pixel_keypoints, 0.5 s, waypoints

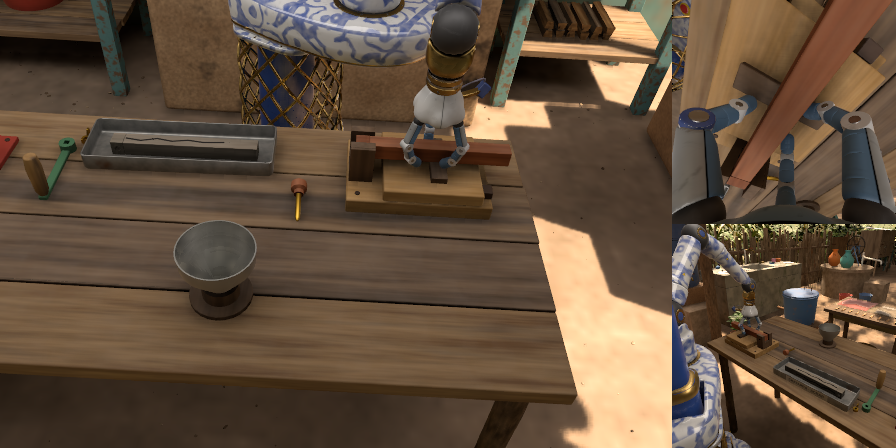R 171 -128 1127, -4 67 74, -4 74 -67, 54, tips 0 -43 146, 24 19 145, -24 20 145. Base. Camera 1543, 5 -70 -71

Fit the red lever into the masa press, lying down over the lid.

R603308495591367498595412492t500503501i510501502m490500502 B500500500
